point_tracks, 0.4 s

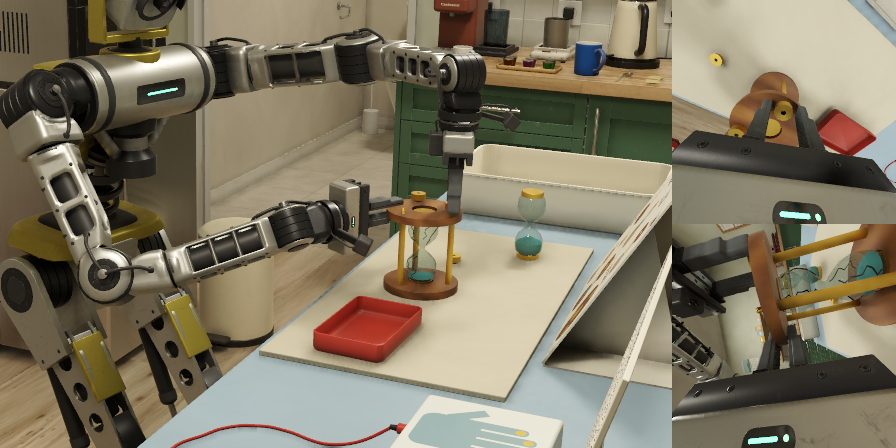R 96 -26 1848, 79 -16 60, -3 96 29, 12. L 189 -36 1805, -3 96 29, -8 29 -95, 34. Base. Camera 1451, 3 -96 -29
0: (335.9, 218.5, 1.776)
1: (393.6, 197.9, 1.843)
2: (392.7, 216.4, 1.853)
10: (457.5, 127.7, 1.770)
11: (452.9, 205.3, 1.779)
12: (452.2, 196.2, 1.831)
base: (0.000, 0.000, 0.000)

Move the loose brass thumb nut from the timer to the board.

0: (335.7, 218.4, 1.777)
1: (393.2, 201.2, 1.845)
2: (392.6, 212.9, 1.851)
10: (457.8, 127.6, 1.770)
11: (438.9, 202.5, 1.791)
12: (465.9, 198.8, 1.819)
